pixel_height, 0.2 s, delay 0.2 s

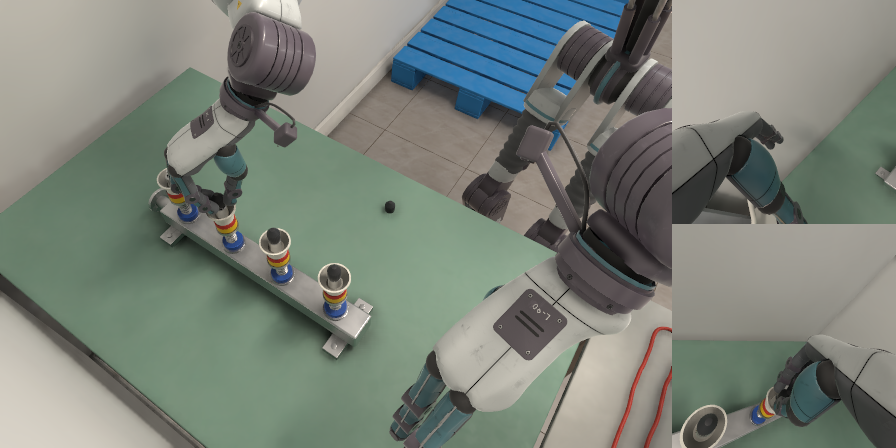R -192 603 451, 1 100 -1, -98 0 -21, 8, tips 22 42 153, 33 68 155, 8 73 154. L 112 471 132, 0 100 0, 77 0 64, 119, tips 21 13 152, 30 -130 154, 6 -130 154. Base. Camera 794, -1 83 55, 100 2 0

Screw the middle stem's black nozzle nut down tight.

R216196190501598500492t499508498i499496499m500498500 L461382323500500500500m500500500 B500500500
